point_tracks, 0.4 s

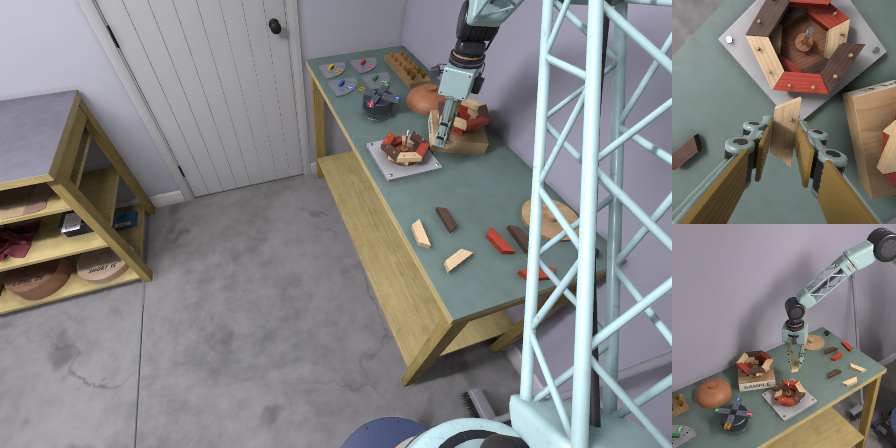R 352 -286 1045, 1 63 77, 52 -66 54, 29. Base. Camera 795, 0 -62 -78
0: (452.3, 102.0, 0.953)
1: (439.6, 139.8, 1.032)
2: (444.5, 132.2, 1.059)
base: (0.000, 0.000, 0.000)

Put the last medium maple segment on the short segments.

0: (426.7, 76.9, 0.988)
1: (418.7, 114.9, 1.070)
2: (418.5, 108.3, 1.095)
